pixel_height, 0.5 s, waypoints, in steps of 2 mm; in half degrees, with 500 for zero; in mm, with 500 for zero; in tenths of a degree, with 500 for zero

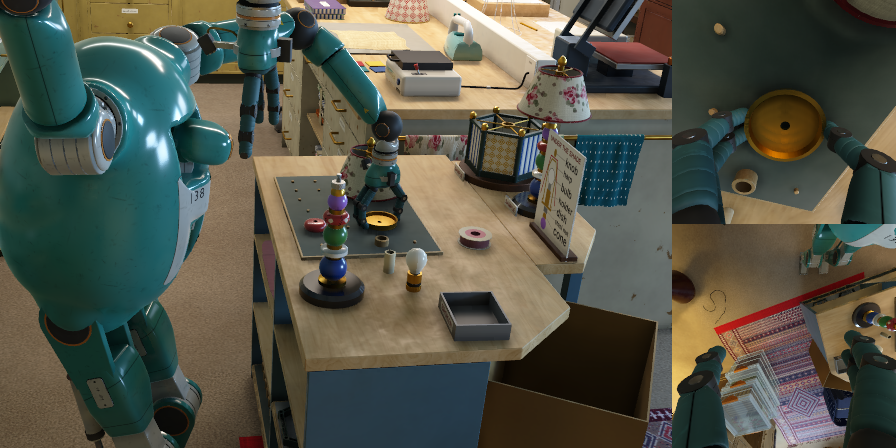R -89 402 1167, 0 100 0, 12 0 99, 126, tips 0 -75 146, 12 74 147, -12 74 147. L 155 865 1906, 0 100 0, 87 0 49, 77, tips 0 50 145, 12 -45 146, -12 -45 146. Base. Camera 1651, 2 42 91, 100 -6 0

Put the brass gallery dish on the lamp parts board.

R256128624500500500500 L378218393499500501513t500507500i500492500m500492500 B500500500
